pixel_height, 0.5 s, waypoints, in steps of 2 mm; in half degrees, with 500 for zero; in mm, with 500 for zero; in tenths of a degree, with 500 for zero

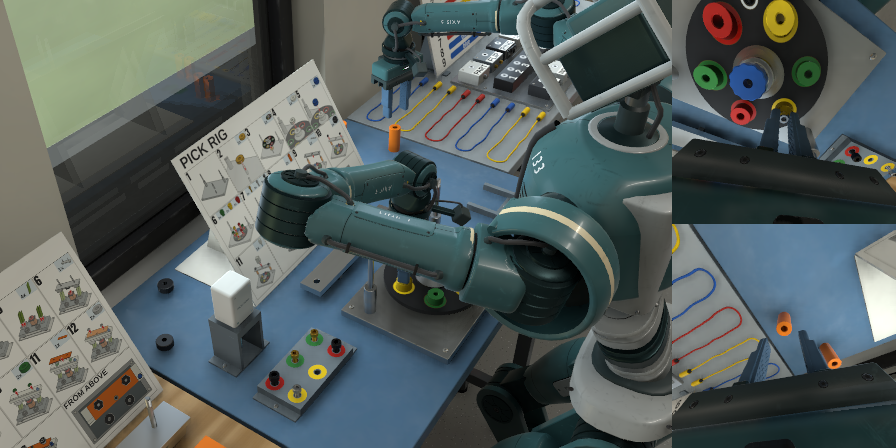R 123 871 1475, 0 100 1, -75 0 -66, 40. L 112 910 985, -1 100 -1, -32 -1 -95, 13. Base. Camera 1780, -1 63 78, 100 1 0

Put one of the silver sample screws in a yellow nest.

R395107455 L404274431500500499513 B500500500
